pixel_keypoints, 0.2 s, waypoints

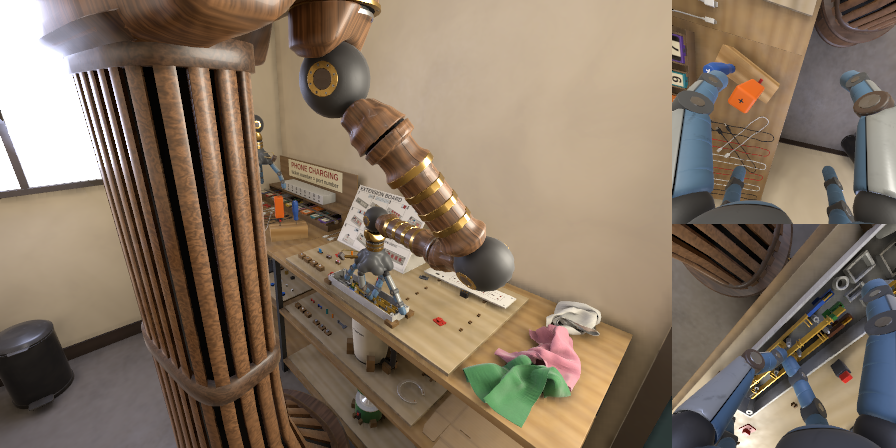R 126 247 1089, -1 93 37, 78 -23 58, 0, tips 0 -7 179, 132 0 168, 0 10 180, -138 0 165. L -360 -179 1473, 0 93 38, 16 37 -91, 195, tips 0 110 179, 110 0 179, 0 -110 179, -110 0 179. Camera 677, 0 -93 -37

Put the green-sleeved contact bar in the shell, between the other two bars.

R536559500532606498538601504t500498500i500500500m500502500r502500502 L422405500
